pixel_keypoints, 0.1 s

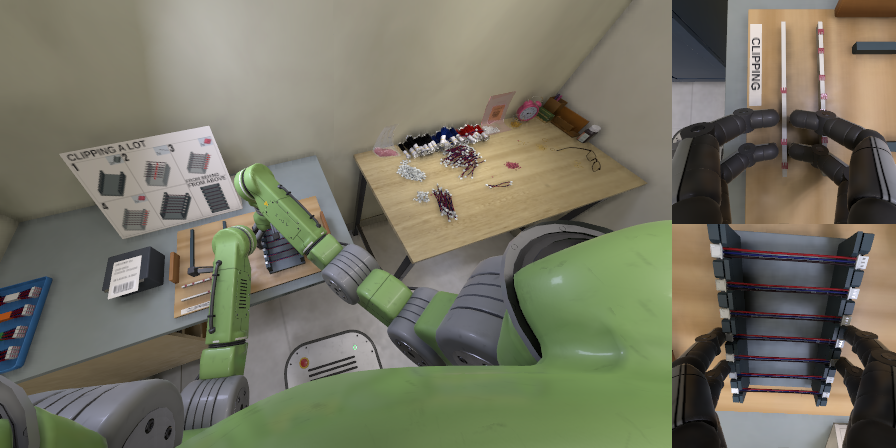R -191 36 748, 0 53 85, -92 34 -21, 114, tips 19 -65 149, 18 65 147, -18 63 147, -18 -66 147. L -350 193 689, -46 59 67, -29 -81 51, 8, tips 18 12 131, 18 -12 131, -18 -13 130, -18 13 131. Base. Camera 711, 0 -53 -85

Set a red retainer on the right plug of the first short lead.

R433484500459505498426524502t500512502i500478503m500479502r500523503 L391566500386588497386597503t500495500i500505500m500505500r500495500 B500500500
